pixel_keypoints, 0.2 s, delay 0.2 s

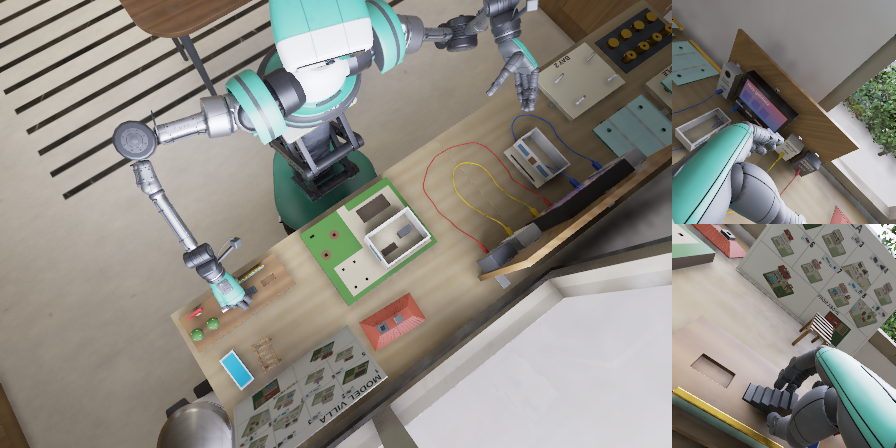R -290 222 1203, 5 34 94, 59 75 -30, 26, tips 15 26 124, 24 67 125, 6 66 125, -10 41 66, -22 39 60. L 431 -309 949, -28 94 19, -94 -23 -25, 96, tips 15 12 123, 21 -106 124, 4 -106 125, -13 -107 122, -28 -104 102. Base. Camera 1261, 1 -26 -97

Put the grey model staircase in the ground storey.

R395594500404597499410611501t500503500i500494500m500494500r500500499l501500499 L691237500 B500500500
